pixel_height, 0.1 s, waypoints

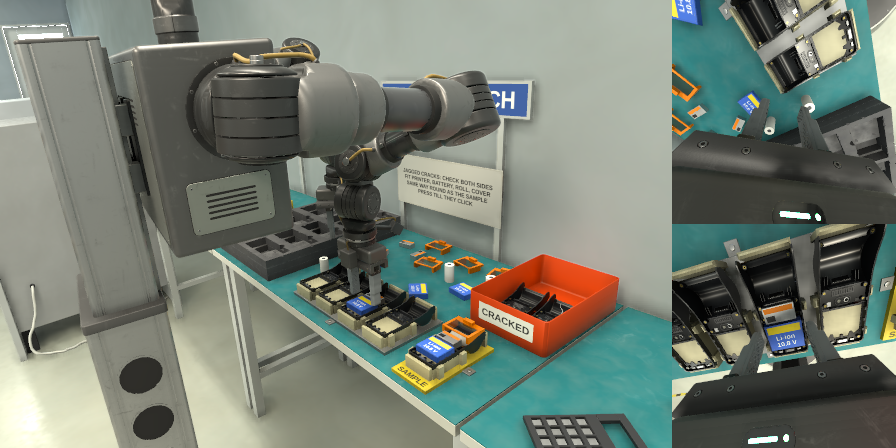R 24 490 907, 2 100 1, 58 0 -81, 59. L -17 429 1119, 0 100 0, -99 0 13, 41. Base. Camera 553, -3 34 94, 100 8 0

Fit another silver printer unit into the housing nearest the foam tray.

R387277076520484477500 L348233113501448500500 B500500499
